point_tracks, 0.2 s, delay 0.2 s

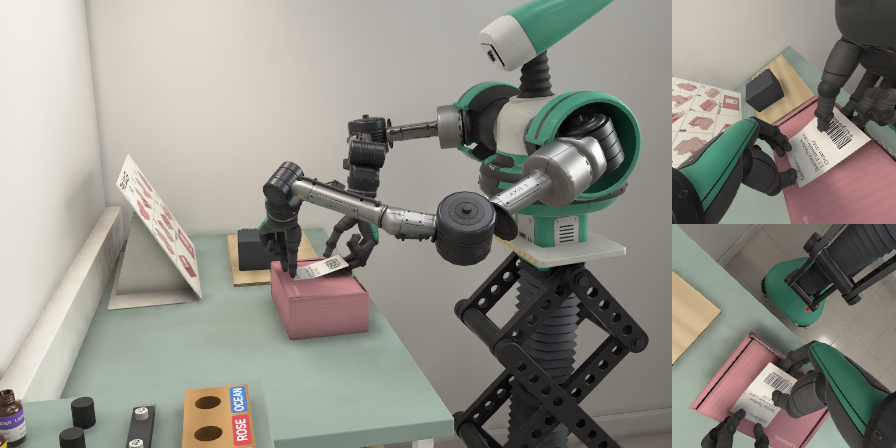R -1 69 1359, -67 74 -3, 69 64 33, 19, tips 15 30 124, 24 64 126, 6 64 123, -10 40 62, -21 39 57. L -91 87 1337, 6 96 26, 24 24 -94, 25, tips 15 -27 124, 24 -67 125, 7 -66 125, -10 -40 66, -21 -39 60. Base. Camera 1377, -1 -97 -25
0: (373.7, 213.4, 1.362)
1: (327.8, 250.7, 1.353)
2: (341.0, 262.6, 1.366)
3: (0.015, 0.030, 0.124)
4: (0.024, 0.064, 0.126)
5: (0.006, 0.064, 0.123)
6: (-0.010, 0.040, 0.062)
7: (-0.021, 0.039, 0.057)
10: (284.8, 208.6, 1.305)
11: (291.6, 269.7, 1.316)
12: (287.8, 262.9, 1.358)
13: (0.015, -0.027, 0.124)
14: (0.024, -0.067, 0.125)
15: (0.007, -0.066, 0.125)
16: (-0.010, -0.040, 0.066)
17: (-0.021, -0.039, 0.060)
base: (0.000, 0.000, 0.000)

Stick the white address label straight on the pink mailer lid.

0: (384.1, 209.3, 1.367)
1: (336.5, 244.8, 1.356)
2: (353.5, 260.1, 1.373)
3: (0.015, 0.024, 0.124)
4: (0.024, 0.069, 0.126)
5: (0.006, 0.076, 0.126)
6: (-0.010, 0.040, 0.065)
7: (-0.021, 0.039, 0.060)
10: (284.6, 210.9, 1.305)
11: (292.0, 272.2, 1.314)
12: (288.0, 265.2, 1.359)
13: (0.015, -0.026, 0.124)
14: (0.024, -0.067, 0.126)
15: (0.007, -0.070, 0.127)
